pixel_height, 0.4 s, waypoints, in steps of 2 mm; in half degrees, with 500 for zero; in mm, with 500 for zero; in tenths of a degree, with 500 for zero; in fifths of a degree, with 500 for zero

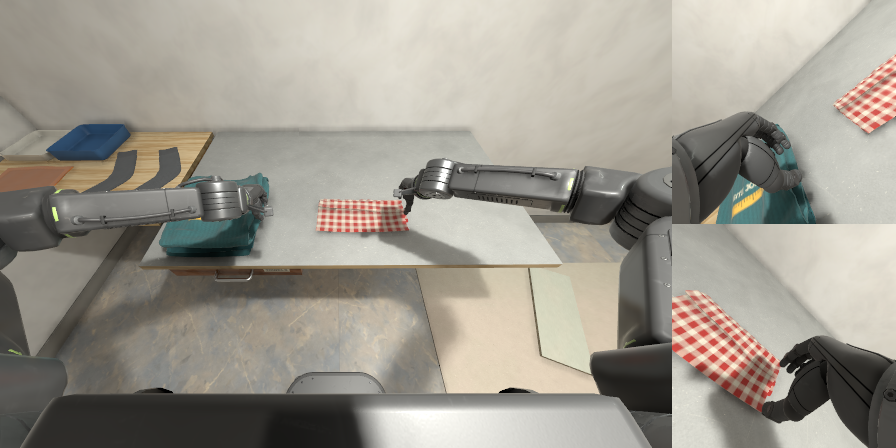R 202 488 457, 0 100 0, -1 0 100, 50, tips 13 8 104, 18 71 106, 3 71 105, -11 71 102, -23 73 92. L -200 457 403, 0 99 14, 2 14 -99, 30, tips 12 -18 104, 17 -60 105, 3 -61 105, -10 -61 102, -23 -63 92. Base. Head 0 52. Camera 1445, 0 79 61, 100 0 0

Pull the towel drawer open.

R400210461500500500501t500500500i500500500m500500500r500500500l500499500 L264217476500500500499t500499500i500500500m500500500r500500500l500500500 B500500500
